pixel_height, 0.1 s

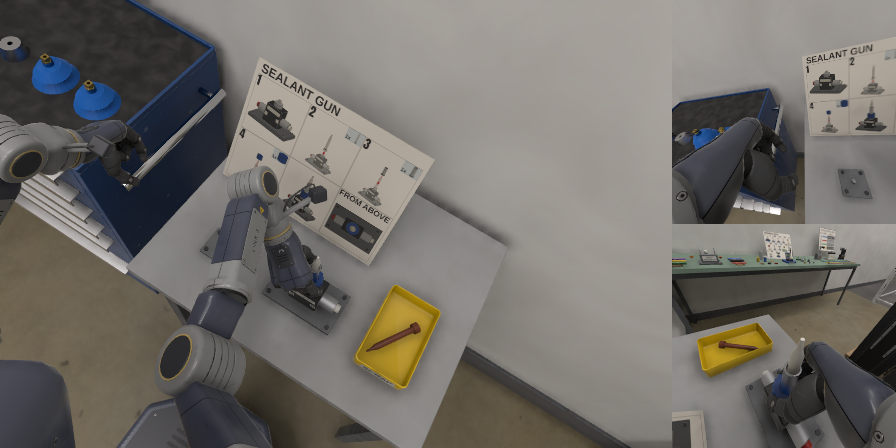R 91 842 301, 48 87 8, 15 0 -99, 19, tips 20 23 124, 16 69 125, 6 45 63, -10 43 56, -22 42 51. L -248 719 449, 35 94 -3, -10 1 -99, 21, tips 15 -22 124, 15 -73 125, 6 -43 74, -10 -40 66, -21 -39 59. Base. Camera 959, 14 88 45, 99 -15 0

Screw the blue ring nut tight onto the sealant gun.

R311278116499497503485t497520495i502480494m500499500r500500500l500500500 L136167240500500500501t500500500i500501500m500500500r500500500l501500499 B500500500
